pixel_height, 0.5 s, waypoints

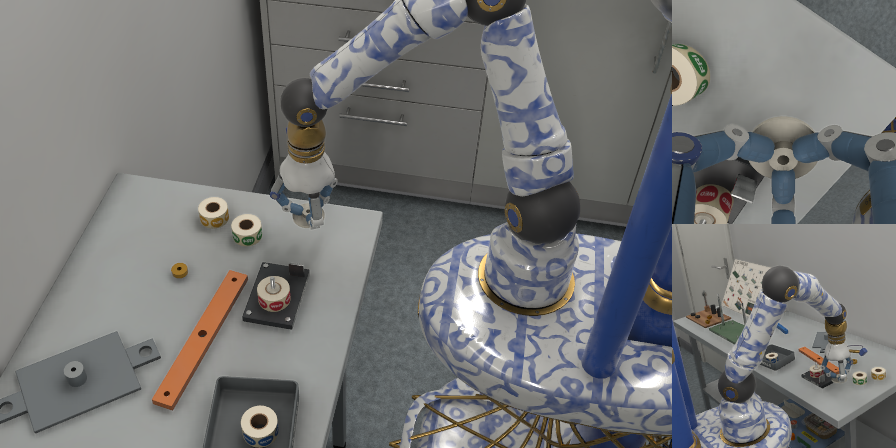R -61 1083 1051, -1 100 1, 97 1 -22, 16, tips 0 -17 132, 14 8 132, -14 7 132. Base. Camera 1152, -1 73 69, 100 1 0

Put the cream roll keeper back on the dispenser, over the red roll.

R283249091499465500486t500502498i495498498m505498498 B500500500
